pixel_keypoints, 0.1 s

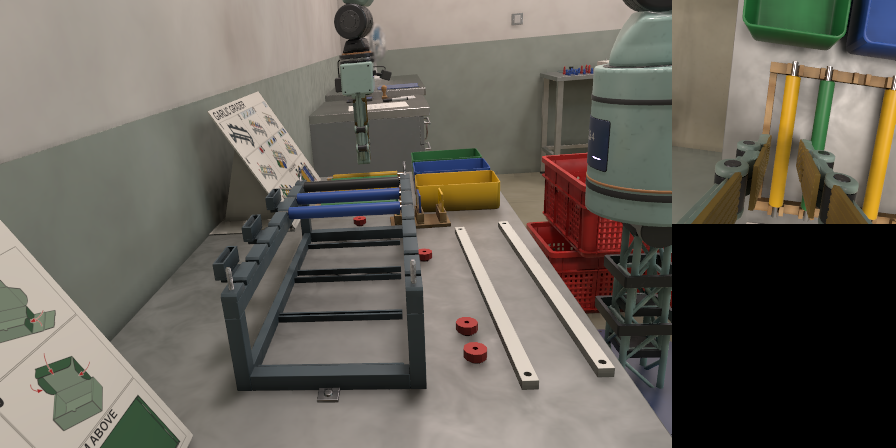R 76 -193 1441, 9 94 32, -10 33 -94, 32. Base. Camera 372, -9 -94 -32

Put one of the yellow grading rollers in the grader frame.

R523333501527395501526402501 B500500500
